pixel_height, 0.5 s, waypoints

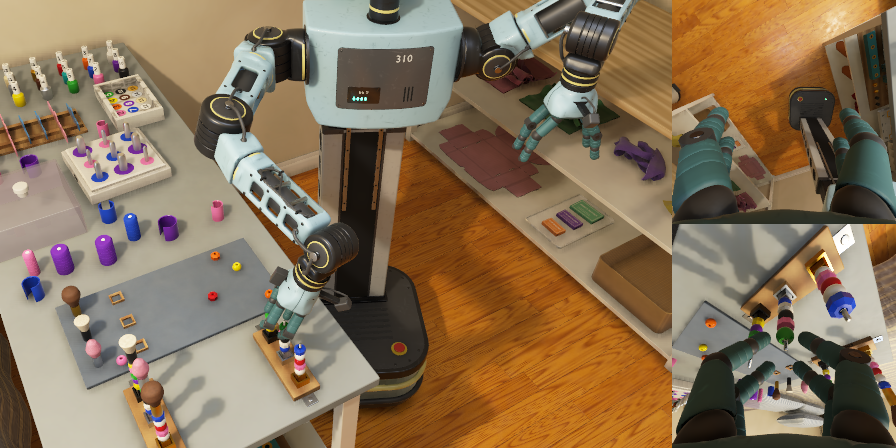R -72 951 775, -42 91 7, -15 0 -99, 28, tips 19 -21 131, 19 23 131, -19 18 130, -19 -18 130. L 428 715 995, 0 100 0, -99 0 -10, 112, tips 19 66 131, 19 -66 131, -19 -66 131, -19 66 131. Base. Camera 1076, 2 68 74, 100 -4 0

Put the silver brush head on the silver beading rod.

R268307160500479500506t500497500i500503500m500507501r500493501 L556147361500500500500 B500500500
